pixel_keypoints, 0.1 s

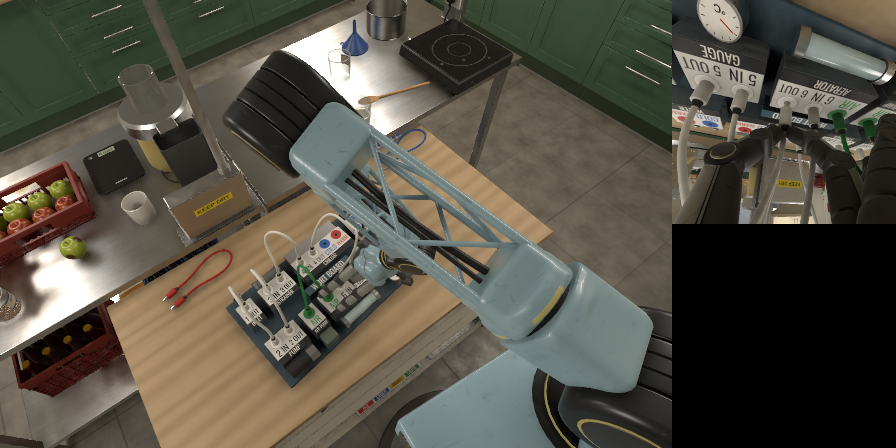R 47 111 1095, -43 20 88, -53 73 -43, 4, tips 0 -14 177, 30 118 163, 0 13 179, -30 117 163. Base. Camera 1087, -7 -55 -83

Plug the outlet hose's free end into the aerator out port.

R540555504518560503515566506t500511495i500501499m500484493r500498501 B500500500
